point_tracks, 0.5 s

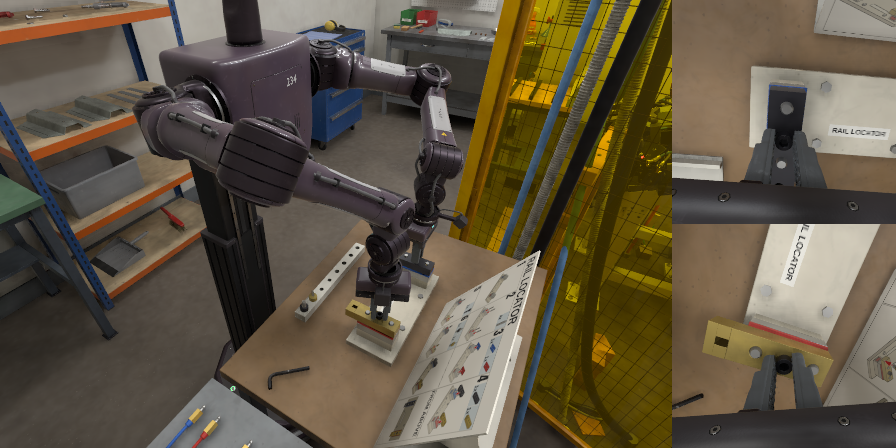R 99 202 834, 0 79 61, 99 9 -11, 15. L 217 84 986, 0 80 61, -53 52 -68, 17. Base. Camera 772, 0 -79 -61
0: (383.0, 275.2, 0.760)
1: (370.9, 311.6, 0.836)
2: (386.4, 313.3, 0.832)
10: (422.8, 218.6, 0.913)
11: (413.7, 258.6, 0.973)
12: (418.9, 250.7, 0.998)
base: (0.000, 0.000, 0.000)

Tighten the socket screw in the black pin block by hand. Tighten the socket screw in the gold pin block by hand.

0: (382.9, 274.9, 0.760)
1: (374.9, 311.2, 0.836)
2: (383.5, 313.7, 0.831)
10: (422.8, 218.7, 0.914)
11: (414.0, 256.5, 0.981)
12: (418.4, 252.9, 0.992)
